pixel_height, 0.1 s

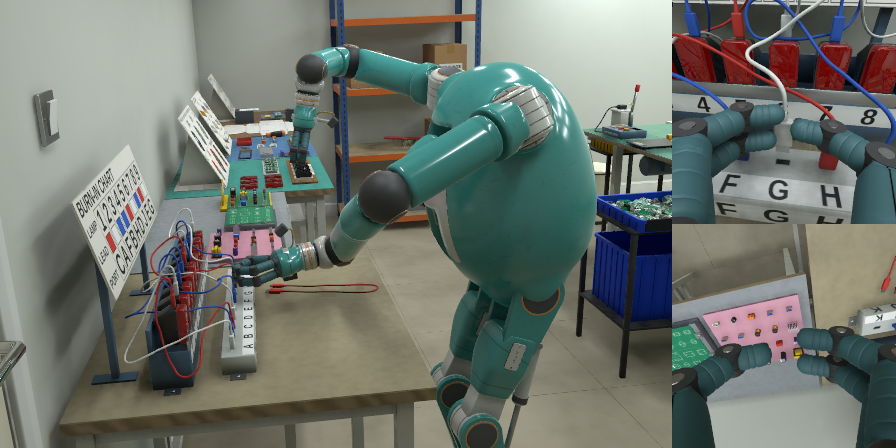R -107 348 1705, -18 98 0, -5 -1 -100, 19, tips 0 -18 129, 12 18 130, -12 17 131. L -236 506 1361, -97 11 -23, -22 3 97, 7, tips 0 14 130, 12 -8 131, -12 -13 131. Base. Camera 587, -1 29 96, 100 4 0

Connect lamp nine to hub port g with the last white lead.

R298163239500500500501t500500500i500499500m500500500 L232275075500499499493t500489493i500509495m500509495 B500500500
